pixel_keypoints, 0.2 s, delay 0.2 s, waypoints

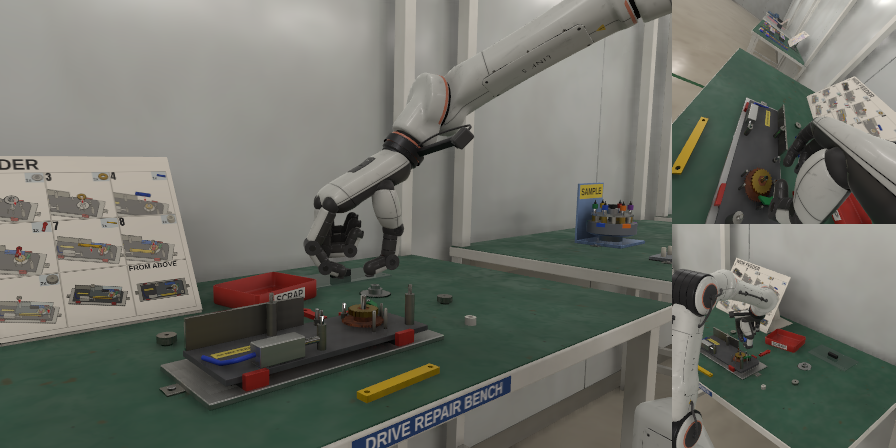R 27 80 794, -1 99 11, -96 2 -27, 12, tips 24 43 154, 25 90 156, 9 62 106, -14 57 93, -30 55 85. Camera 259, 0 -99 -12

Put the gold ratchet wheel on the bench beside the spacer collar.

R525476481536598481512600482t500500500i500500500m500500500r500500500l500500500
